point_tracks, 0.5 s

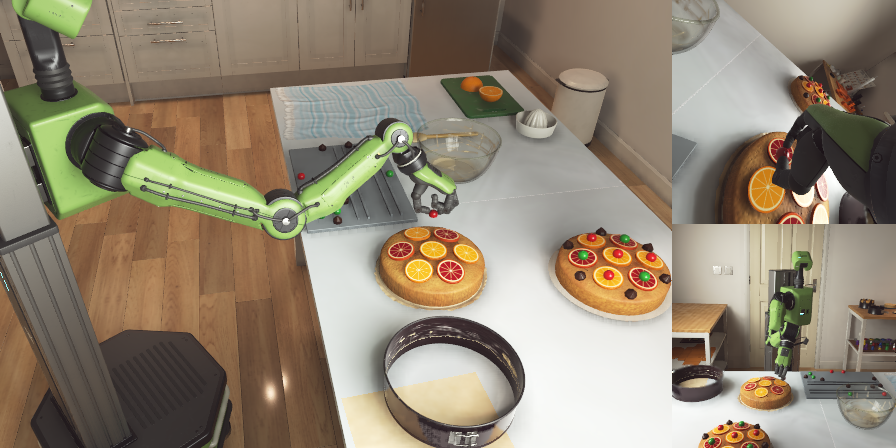R 221 -19 1357, -2 87 49, 100 4 -2, 7, tips 18 31 106, 18 61 108, 6 43 67, -10 41 60. Base. Camera 907, 0 -80 -61
0: (438.4, 166.1, 1.298)
1: (426.9, 214.6, 1.357)
2: (438.6, 215.0, 1.356)
3: (0.018, 0.031, 0.106)
4: (0.018, 0.061, 0.108)
5: (0.006, 0.043, 0.067)
6: (-0.010, 0.041, 0.060)
base: (0.000, 0.000, 0.000)

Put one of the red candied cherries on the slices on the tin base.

0: (477.1, 192.9, 1.230)
1: (459.9, 238.6, 1.301)
2: (470.6, 240.6, 1.298)
3: (0.018, 0.032, 0.105)
4: (0.019, 0.057, 0.107)
